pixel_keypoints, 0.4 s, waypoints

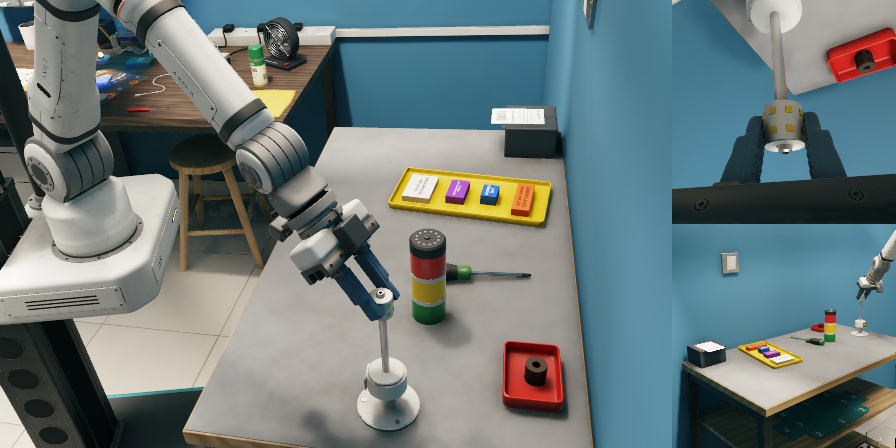R 56 97 818, 60 79 13, 56 -53 64, 29. Camera 748, -9 -82 -57

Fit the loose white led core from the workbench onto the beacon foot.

R488505504534633506552601503
